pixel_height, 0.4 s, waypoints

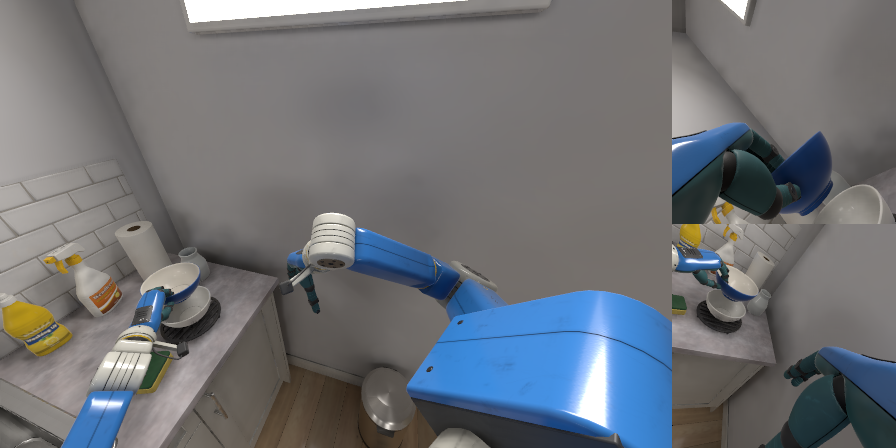R -74 402 362, 0 100 0, -55 0 84, 96, tips 15 -12 123, 21 106 124, 4 106 125. L -460 509 416, -26 66 70, 23 75 -62, 0, tips 16 -39 123, 20 -54 124, 6 -54 124. Base. Head -33 31. Camera 686, 0 52 85, 100 0 0

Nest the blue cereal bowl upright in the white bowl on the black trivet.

R303289284500500500500 L172307152496500498500t506466481i499522489m499512493 B500500500
